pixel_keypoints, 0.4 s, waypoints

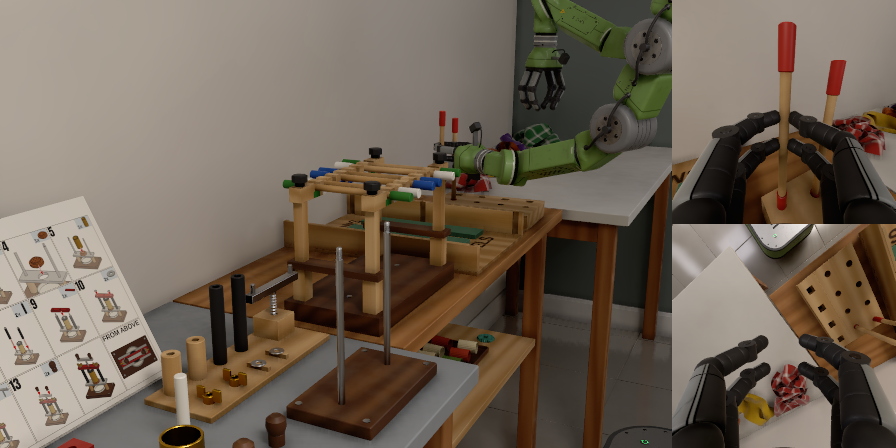R 542 -316 2125, -1 97 24, -90 10 -43, 33, tips 18 -25 146, 18 25 147, -18 24 146, -18 -25 147. L 271 -181 2029, -52 -21 83, 86 -15 49, 6, tips 18 11 146, 18 -11 146, -18 -11 147, -18 11 147. Base. Camera 1301, -2 -96 -26

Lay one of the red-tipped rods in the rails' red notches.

R706252500709320499695321501t500499500i500500500m500499501r500501500 L638379495610369494603371496t500488495i500517493m500518492r500481491 B500500500
